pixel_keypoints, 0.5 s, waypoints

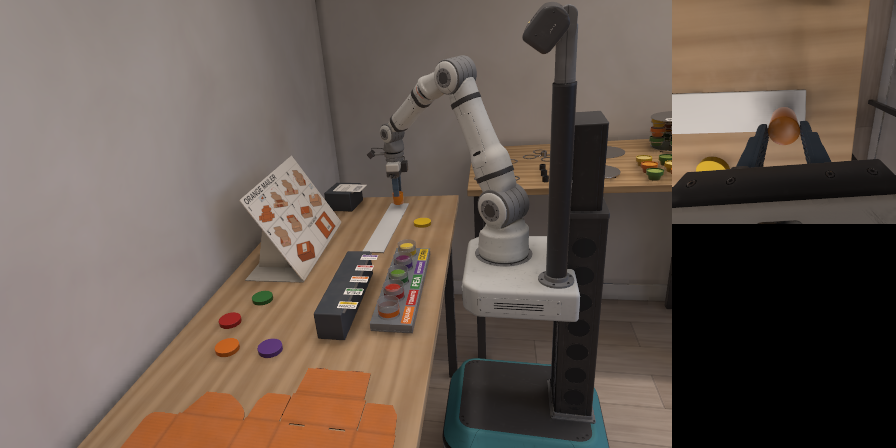R 228 -123 1880, 13 91 40, 27 -42 87, 39. Base. Camera 730, -13 -91 -39

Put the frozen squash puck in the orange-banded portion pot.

R554381453557433457558426452 B500500500
